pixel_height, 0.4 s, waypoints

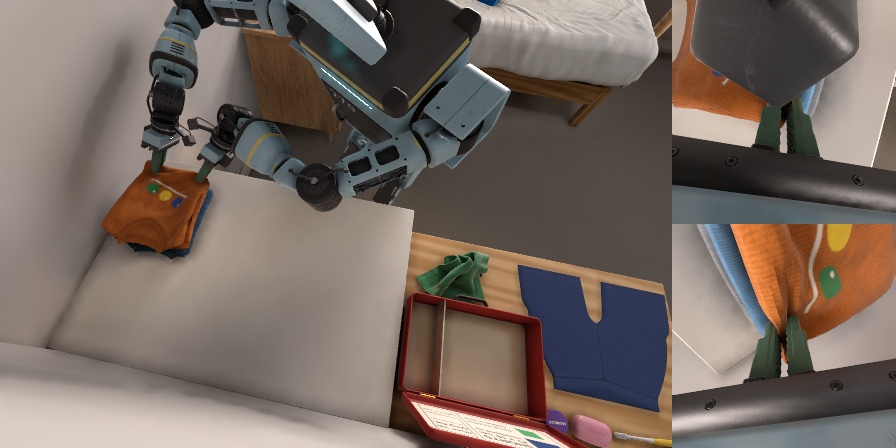R -481 828 576, -37 80 -48, -14 -56 -82, 8. L -349 830 549, -57 72 -40, 15 57 81, 8. Base. Camera 915, 4 90 44, 100 -5 0

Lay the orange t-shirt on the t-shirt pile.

R156166088501499499530 L201176085501500501529
